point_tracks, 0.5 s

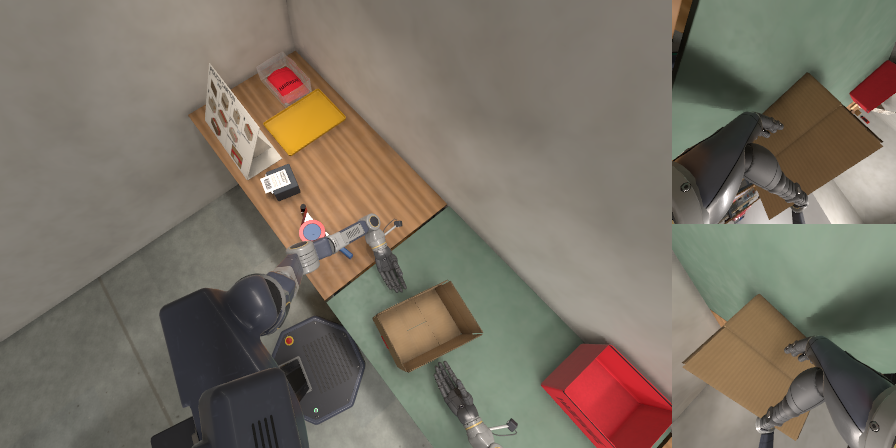R 375 487 1012, -43 -90 -3, -3 -1 100, 96, tips 15 -12 123, 21 106 124, 4 111 125, -13 107 121, -28 104 102. L 236 203 1120, 35 70 -62, -25 -57 -78, 96, tips 15 12 123, 21 -106 124, 3 -110 125, -12 -107 121, -28 -105 102. Base. Camera 1266, -4 -33 -94
0: (465.8, 405.3, 1.015)
1: (457.9, 382.0, 0.954)
2: (443.5, 364.3, 1.070)
3: (0.015, -0.012, 0.123)
4: (0.021, 0.106, 0.124)
5: (0.004, 0.111, 0.125)
6: (-0.013, 0.107, 0.121)
7: (-0.028, 0.104, 0.102)
10: (385.5, 253.9, 1.194)
11: (399.2, 272.1, 1.074)
12: (401.9, 285.9, 1.165)
13: (0.015, 0.012, 0.123)
14: (0.021, -0.106, 0.124)
15: (0.003, -0.110, 0.125)
16: (-0.012, -0.107, 0.121)
17: (-0.028, -0.105, 0.102)
base: (0.000, 0.000, 0.000)

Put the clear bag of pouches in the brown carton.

0: (479.5, 427.6, 0.925)
1: (454.2, 415.7, 0.867)
2: (455.1, 382.2, 0.967)
5: (0.004, 0.107, 0.125)
10: (379.3, 239.9, 1.131)
11: (375.5, 262.9, 1.021)
12: (396.9, 273.0, 1.088)
13: (0.015, 0.013, 0.123)
14: (0.021, -0.105, 0.124)
15: (0.003, -0.107, 0.126)
16: (-0.012, -0.107, 0.122)
